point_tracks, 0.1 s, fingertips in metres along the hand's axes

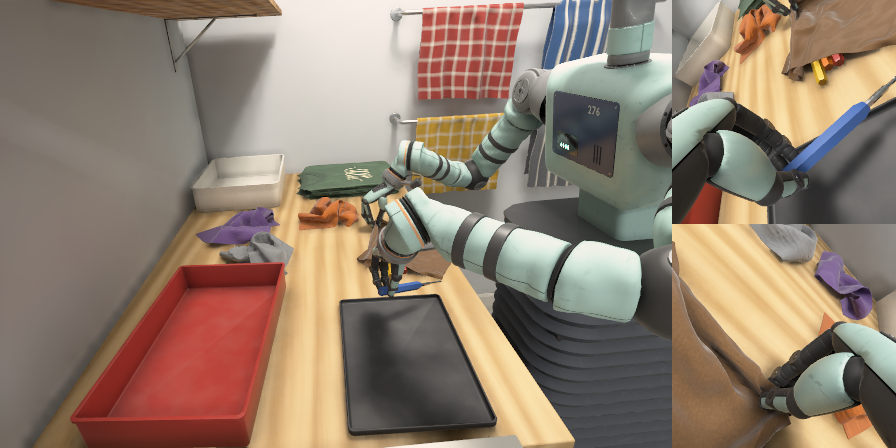R 106 -2 1058, 5 92 38, -100 6 1, 0, tips 14 32 106, 18 44 106, 6 44 106. L 93 115 702, 4 91 42, 37 38 -85, 9, tips 13 -28 104, 17 -51 105, 3 -50 105. Base. Camera 1258, -5 -90 -43
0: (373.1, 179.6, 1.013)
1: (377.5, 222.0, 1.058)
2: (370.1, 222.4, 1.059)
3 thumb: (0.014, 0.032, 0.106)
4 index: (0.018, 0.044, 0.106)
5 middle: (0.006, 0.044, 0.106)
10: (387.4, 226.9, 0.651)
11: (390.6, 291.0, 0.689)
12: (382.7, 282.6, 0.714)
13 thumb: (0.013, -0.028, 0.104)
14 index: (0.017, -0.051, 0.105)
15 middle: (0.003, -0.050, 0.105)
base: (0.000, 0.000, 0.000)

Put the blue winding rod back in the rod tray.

0: (373.0, 179.3, 1.014)
1: (377.4, 221.6, 1.060)
2: (370.1, 222.0, 1.060)
3 thumb: (0.017, 0.067, 0.087)
4 index: (0.015, 0.020, 0.094)
5 middle: (0.004, 0.032, 0.099)
10: (388.9, 226.5, 0.652)
11: (389.9, 289.3, 0.694)
12: (386.2, 283.3, 0.712)
13 thumb: (0.017, -0.058, 0.090)
14 index: (0.017, -0.032, 0.096)
15 middle: (0.004, -0.038, 0.099)
